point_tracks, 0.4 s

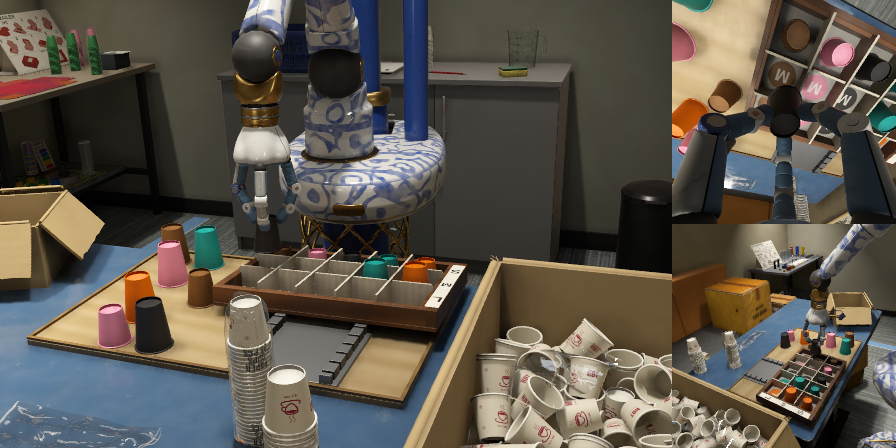R -111 -11 1221, 3 96 29, 86 13 -49, 29, tips 0 -20 146, 20 12 146, -21 12 147. Base. Camera 546, -4 -94 -34
0: (260.8, 141.7, 1.186)
1: (252.3, 214.4, 1.233)
2: (277.7, 218.2, 1.209)
3: (0.000, -0.020, 0.146)
4: (0.020, 0.012, 0.146)
5: (-0.021, 0.012, 0.147)
base: (0.000, 0.000, 0.000)

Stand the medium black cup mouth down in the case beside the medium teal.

0: (321.0, 147.9, 1.171)
1: (314.4, 222.2, 1.213)
2: (332.1, 225.2, 1.194)
3: (0.000, -0.017, 0.146)
4: (0.016, 0.010, 0.145)
5: (-0.016, 0.010, 0.145)
